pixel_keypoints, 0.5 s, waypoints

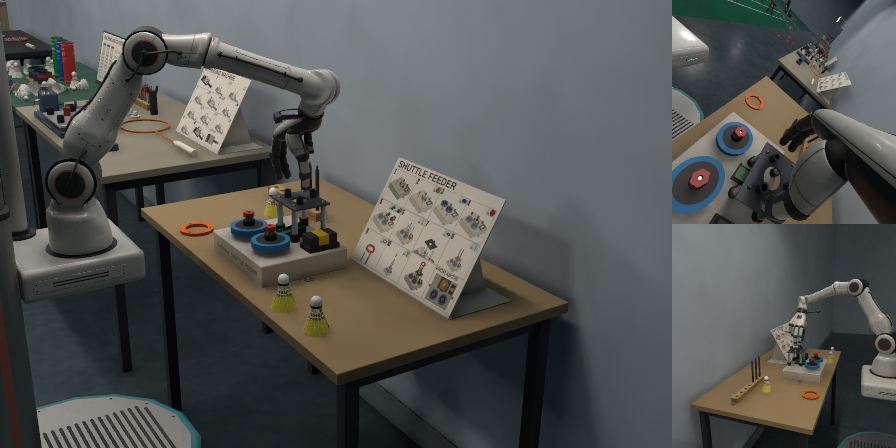R -112 -122 2222, 7 93 37, -53 -28 80, 94, tips 22 8 177, 34 125 178, 9 123 178, -14 57 94, -30 55 84. Base. Camera 875, 0 -94 -35

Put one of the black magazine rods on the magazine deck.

R453364500469438498445422501t499476499i487524498m500438429r500501499l500500500 B500500500
